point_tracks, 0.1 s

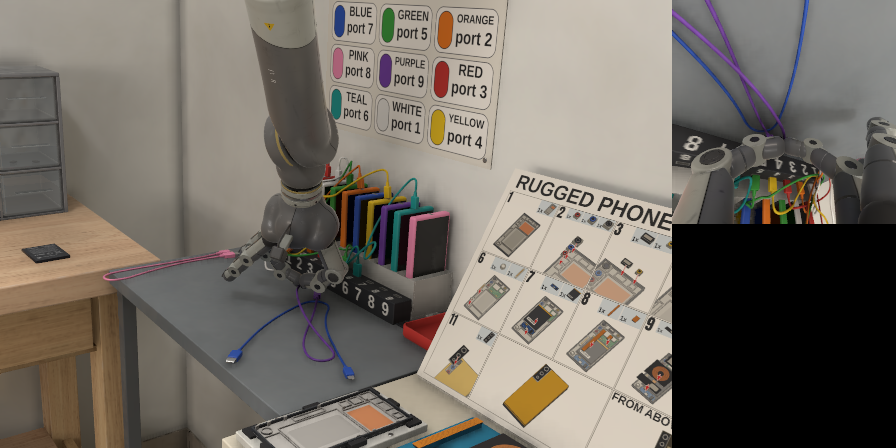R -55 93 1206, -3 76 65, -93 -26 26, 0, tips 0 -10 159, 30 112 168, 0 8 162, -30 113 167. Base. Camera 473, 4 -96 -29
0: (300.4, 223.8, 1.128)
1: (305.9, 283.1, 1.203)
2: (294.4, 279.6, 1.209)
3: (0.000, -0.010, 0.159)
4: (0.030, 0.112, 0.168)
5: (0.000, 0.008, 0.162)
6: (-0.030, 0.113, 0.167)
base: (0.000, 0.000, 0.000)

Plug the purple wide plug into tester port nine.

0: (285.4, 225.0, 1.128)
1: (290.7, 284.4, 1.202)
2: (279.1, 280.9, 1.207)
3: (0.000, -0.006, 0.157)
4: (0.030, 0.111, 0.168)
5: (0.000, 0.000, 0.158)
